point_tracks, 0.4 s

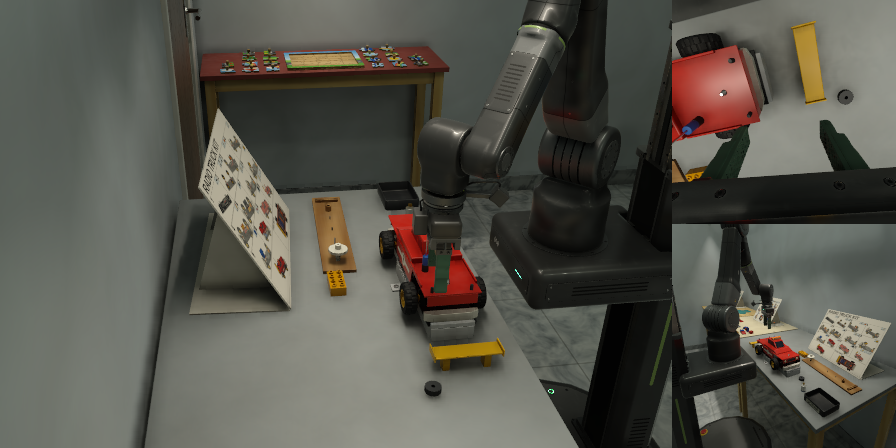R 168 79 1168, 0 89 46, 0 46 -89, 72. Base. Camera 776, 0 -88 -47
0: (441.7, 206.0, 1.113)
1: (432.9, 256.9, 1.209)
2: (440.1, 286.0, 1.128)
base: (0.000, 0.000, 0.000)

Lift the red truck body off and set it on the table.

0: (443.2, 145.3, 1.159)
1: (452.2, 201.6, 1.246)
2: (423.2, 219.9, 1.183)
